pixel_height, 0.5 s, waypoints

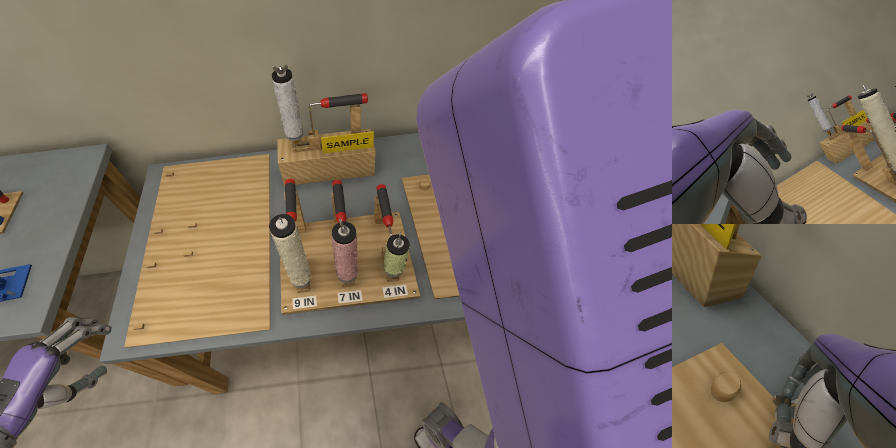R 281 802 700, 0 100 1, -37 -1 93, 2, tips 18 33 107, 18 57 108, 6 44 68, -10 40 60. L -407 549 133, 22 81 55, -6 57 -82, 51, tips 15 -14 124, 24 -80 125, 6 -79 125, -10 -40 66. Base. Camera 861, -5 84 55, 100 6 0

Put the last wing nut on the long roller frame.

R435155176500479500498t500504497i501494496m500500495r500501496 L097351313499500500500t500500500r500500500 B500500500
